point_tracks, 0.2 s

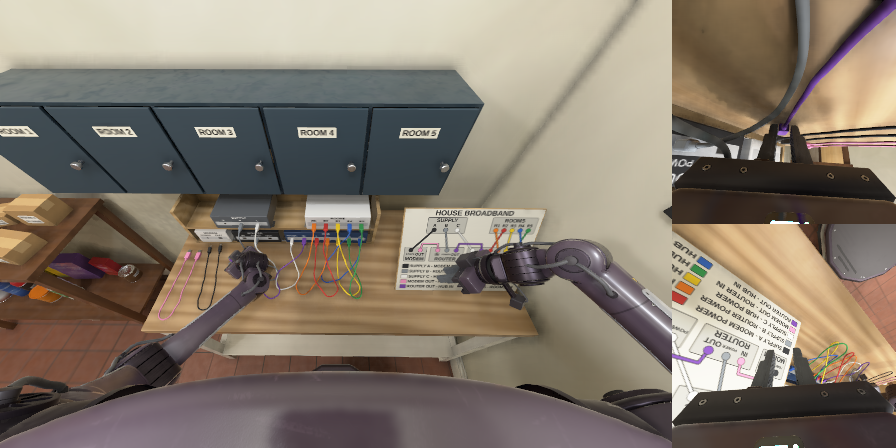R 308 143 631, -32 29 90, -71 55 -43, 25. L -381 141 843, -63 11 77, -51 68 -52, 17. Base. Head 0 52. Camera 769, 0 -61 -79
0: (483.5, 269.2, 0.523)
1: (448.4, 268.6, 0.641)
2: (440.4, 278.9, 0.621)
10: (244.1, 261.3, 0.751)
11: (230.0, 264.4, 0.833)
12: (237.4, 256.8, 0.853)
base: (0.000, 0.000, 0.000)
head: (-0.001, 0.907)

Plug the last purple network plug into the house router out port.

10: (244.1, 261.3, 0.751)
11: (231.7, 262.7, 0.838)
12: (235.7, 258.6, 0.848)
